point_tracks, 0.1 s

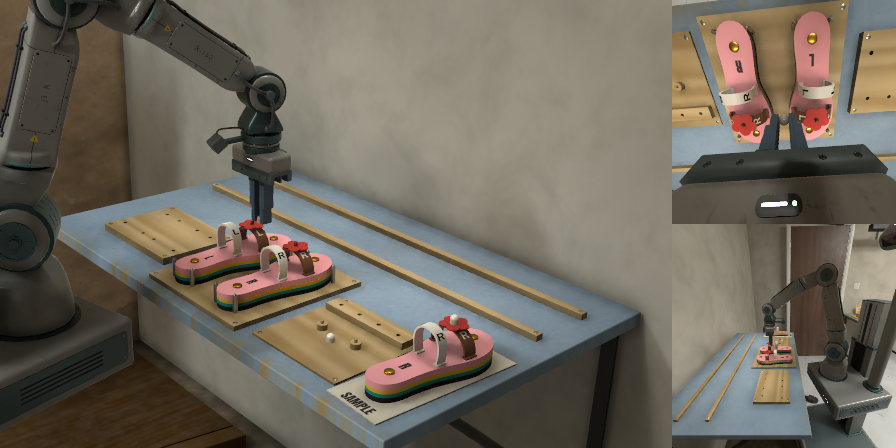R -131 -16 1665, -2 93 36, -66 -29 70, 13. Base. Camera 719, 3 -93 -37
0: (260.2, 148.2, 1.622)
1: (266.3, 216.6, 1.654)
2: (254.9, 211.3, 1.677)
base: (0.000, 0.000, 0.000)

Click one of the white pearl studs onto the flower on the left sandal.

0: (253.7, 143.5, 1.656)
1: (257.5, 209.5, 1.693)
2: (250.7, 206.3, 1.707)
